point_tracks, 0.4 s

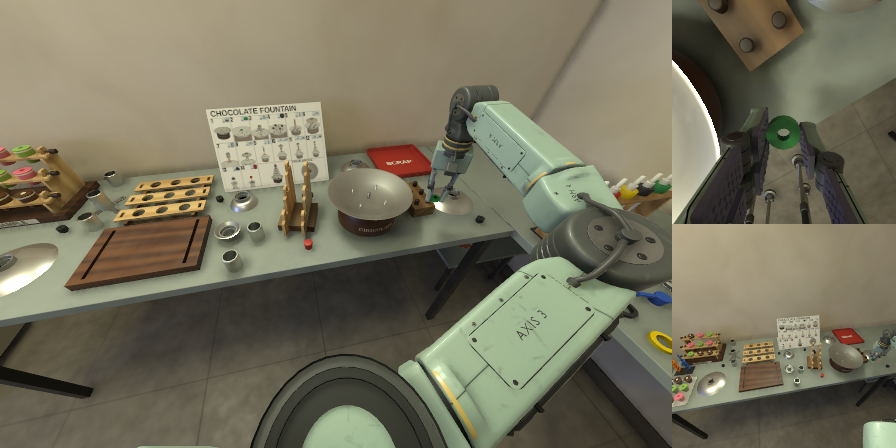R 294 -87 655, 1 69 72, 93 26 -26, 25. Base. Camera 549, 0 -70 -71
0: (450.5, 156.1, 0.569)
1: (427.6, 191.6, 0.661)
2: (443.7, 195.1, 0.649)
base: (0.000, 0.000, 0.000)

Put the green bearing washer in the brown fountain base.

0: (415.8, 141.3, 0.568)
1: (399.6, 178.6, 0.662)
2: (411.9, 181.4, 0.652)
